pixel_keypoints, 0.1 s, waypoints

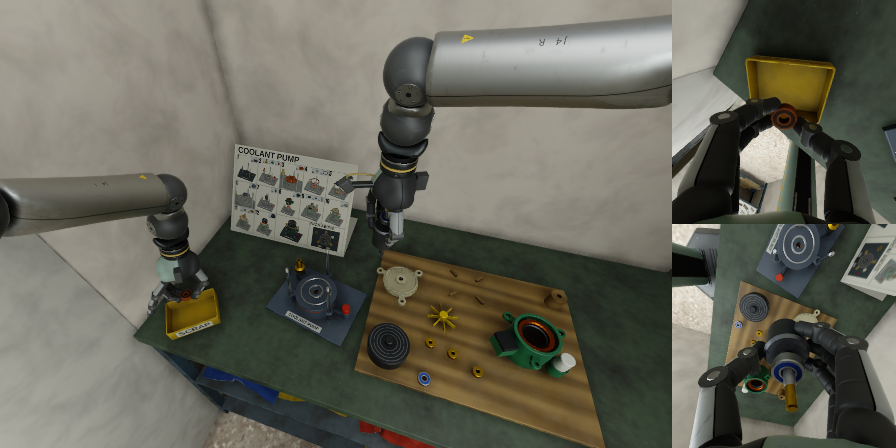R 100 10 598, -1 70 71, -14 -71 69, 43, tips 0 -28 145, 23 21 146, 0 32 146, -23 23 146. L -384 183 763, -12 81 57, 91 -13 39, 19, tips 0 19 145, 23 -13 146, 0 -18 147, -23 -78 146. Base. Head -1 45. Camera 1619, 0 -70 -71

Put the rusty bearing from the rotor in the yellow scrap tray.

R557433495551519505545492488t500536483i500489496m500472490r500485495 L343561519357609514346613521t500483493i500511496m500519492r500500499 B500500500
